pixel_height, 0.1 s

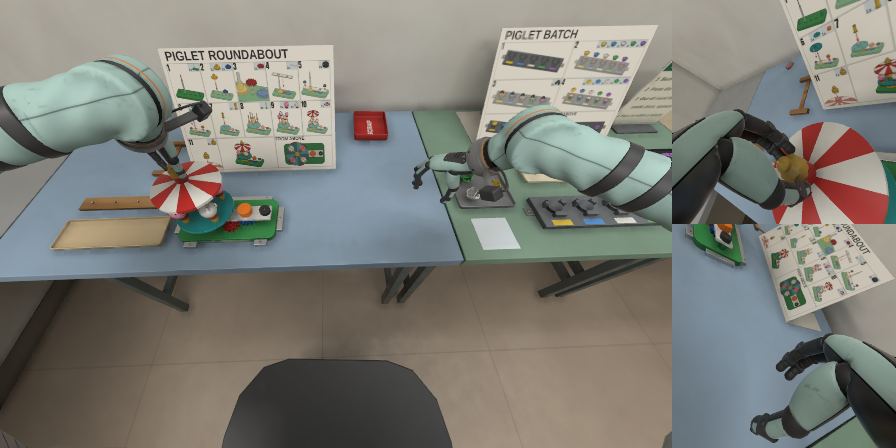R 203 395 340, 0 100 0, -70 0 71, 51, tips 13 8 105, 20 71 105, 5 71 106. L -311 328 338, 0 100 0, 79 0 -62, 31, tips 13 -18 104, 20 -61 105, 6 -61 105. Base. Head 1 46. Camera 517, 0 84 54, 100 0 0

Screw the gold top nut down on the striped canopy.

R430190122500500500499t499500500i500500500m500500500 L173168189500500500496t499497500i500503500m500503500
